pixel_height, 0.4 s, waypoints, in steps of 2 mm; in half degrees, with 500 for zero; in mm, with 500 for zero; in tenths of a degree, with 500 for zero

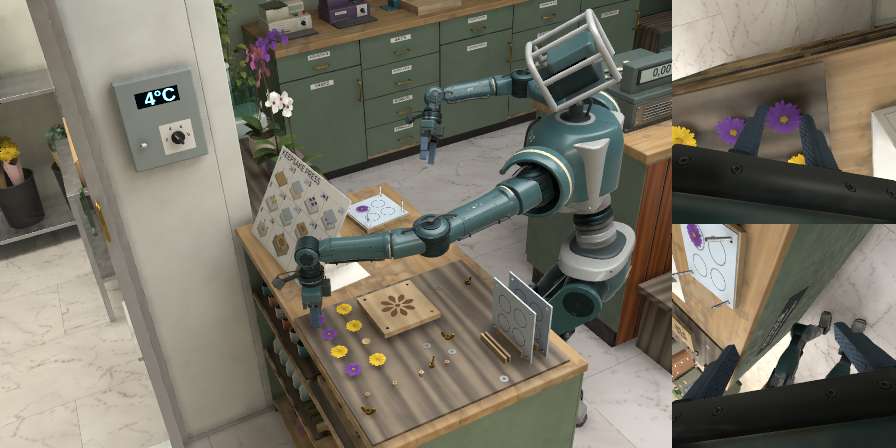R 216 1064 2029, -18 82 -55, 30 57 76, 110. L -149 1141 1344, 0 100 0, 3 0 100, 39. Base. Camera 2034, -5 54 84, 100 9 0

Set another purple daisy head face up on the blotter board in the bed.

R426157485 L329286482509504500497 B500500500
